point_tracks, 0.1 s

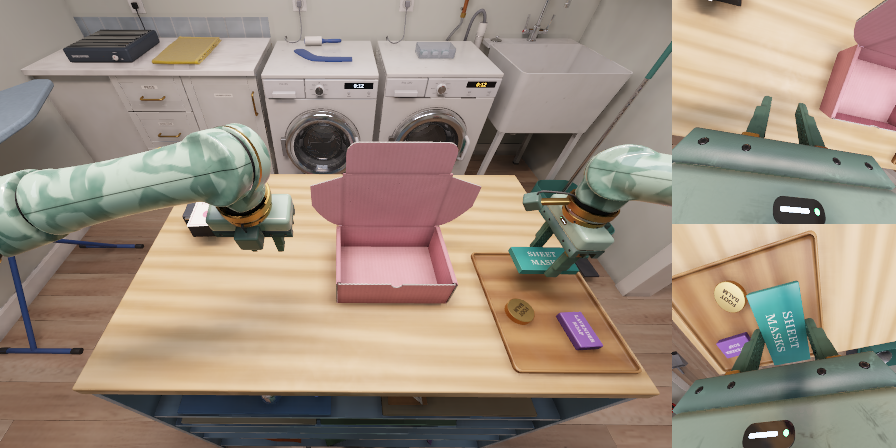R 414 66 578, 1 67 74, 3 -74 67, 57. L -118 34 498, 0 47 88, 100 0 0, 34. Base. Head 0 47. Camera 554, 0 -68 -73
0: (581.5, 214.2, 0.490)
1: (553.3, 272.9, 0.552)
2: (535.6, 241.2, 0.604)
10: (247.5, 206.2, 0.392)
11: (282.1, 242.7, 0.498)
12: (250.3, 242.7, 0.498)
base: (0.000, 0.000, 0.000)
head: (-0.001, 0.821)

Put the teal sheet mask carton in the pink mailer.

0: (571.6, 203.8, 0.474)
1: (536.9, 264.1, 0.539)
2: (531.9, 234.7, 0.587)
10: (247.6, 206.1, 0.393)
11: (282.1, 242.6, 0.499)
12: (250.3, 242.6, 0.499)
